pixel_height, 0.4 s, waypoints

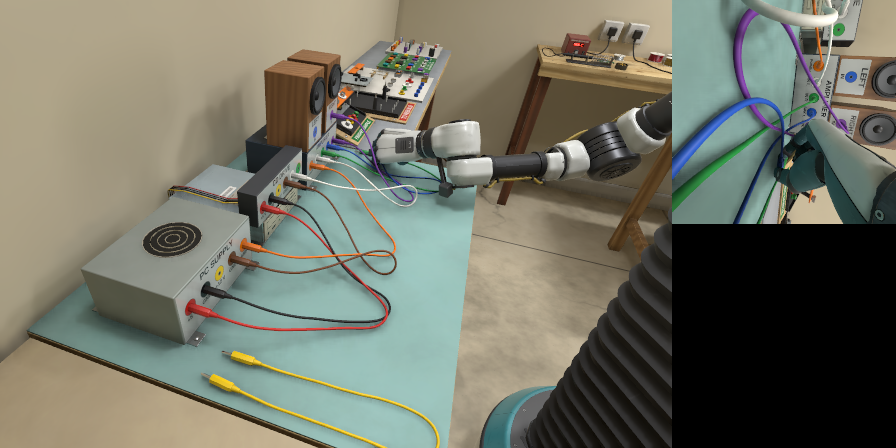R 138 453 897, -17 60 78, -98 -7 -16, 1, tips 13 35 125, 15 59 127, 6 43 74, -10 40 66, -22 39 60. Base. Camera 464, 4 59 81, 100 -6 0

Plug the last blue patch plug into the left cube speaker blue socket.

R380160009500500500499t504520494i504478492m500500497r500500497l500500497 B500500500
